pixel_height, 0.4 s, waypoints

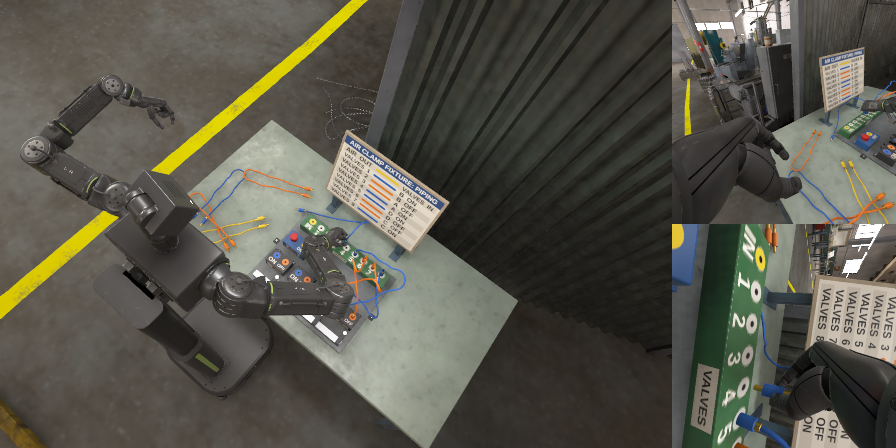R 187 1552 641, 74 67 -9, 13 0 99, 2, tips 13 29 104, 13 49 105, 5 38 52, -9 36 47, -18 35 43. L -463 1255 935, 34 82 -46, -80 0 -60, 14, tips 12 -21 104, 13 -58 105, 5 -36 62, -9 -34 55, -18 -33 50. Base. Camera 1652, 9 90 42, 100 -10 0

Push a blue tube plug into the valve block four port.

R345242094499502496498t504526488i506473485m500500500r500500500l500500500 L166123397t500500500i500500500m500501499r500500499l500500500 B500500500
